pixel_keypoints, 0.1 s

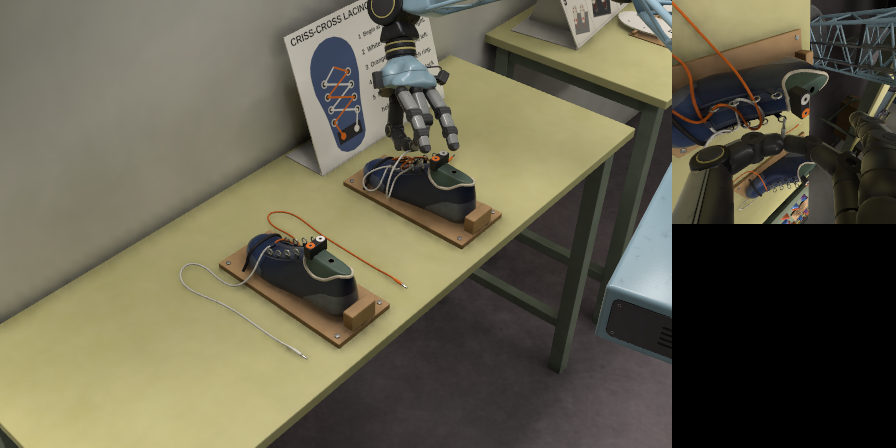R 147 -143 1670, 12 99 -2, 41 -7 -91, 0, tips 0 -12 158, 30 94 176, 0 8 161, -30 94 177. Base. Camera 1087, -2 -77 -63

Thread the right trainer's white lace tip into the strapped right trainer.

R567295500573388500578386500t500518488i500500500m500473479r500500500 B500500500
